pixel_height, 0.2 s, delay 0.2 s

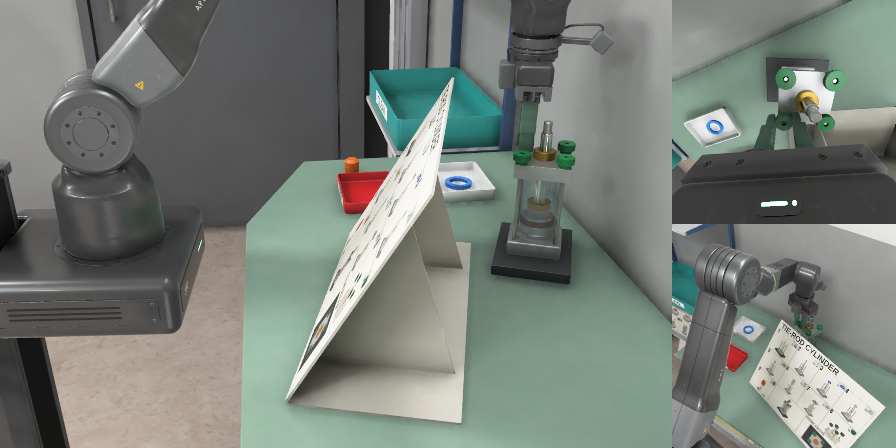R 270 355 1006, 0 100 0, -17 0 -99, 22. Base. Camera 531, -1 44 90, 100 2 0

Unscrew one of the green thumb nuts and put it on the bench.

R525138176500597500515 B500500500
